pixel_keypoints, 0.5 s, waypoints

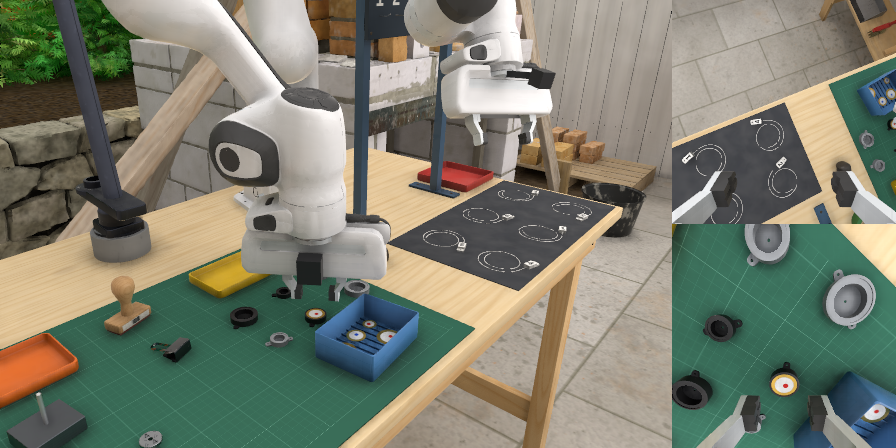R -30 96 798, 1 88 47, 99 4 -10, 40. L 270 -140 895, 11 99 -4, -90 8 -43, 80. Camera 453, 0 -92 -40

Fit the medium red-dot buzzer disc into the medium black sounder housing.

R462434475448553477501550470 L656261500
